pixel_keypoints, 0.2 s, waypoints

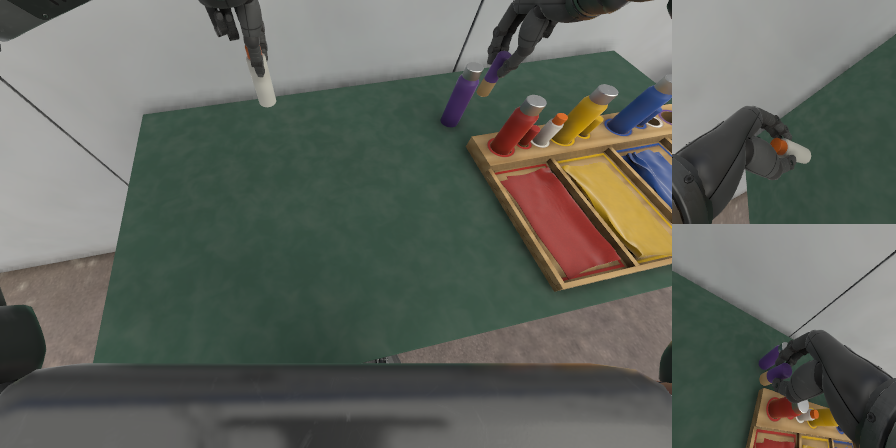R 289 -282 446, 0 37 93, -4 -93 37, 16, tips 15 30 124, 24 62 125, 6 61 125, -10 43 56, -22 42 51. L -128 -270 422, 1 47 88, 20 87 -46, 23, tips 15 -28 124, 24 -65 125, 6 -68 125, -10 -43 56, -22 -41 51. Base. Head 0 57. Camera 1315, 0 -47 -88

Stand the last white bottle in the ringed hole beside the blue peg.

R719135500665264506661252494t501516495i499493497m500492496r500500500l500500500 L396122499423263507422247491t502475492i498511497m500512495r500500500l501501501 B506466500
